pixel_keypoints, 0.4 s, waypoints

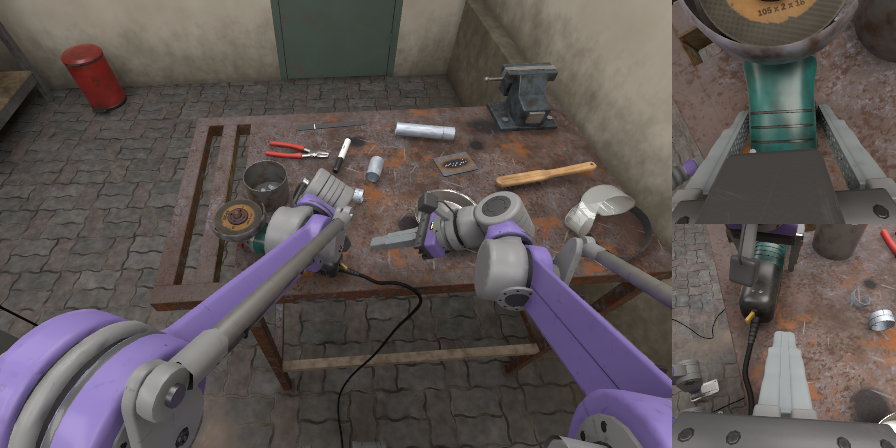R 83 38 696, -73 18 65, 32 -76 57, 0. L -117 53 768, -42 41 81, 34 -75 56, 72. Camera 665, 0 -60 -80

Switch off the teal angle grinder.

R590558468529571464534555470 L461498500452516494438553509
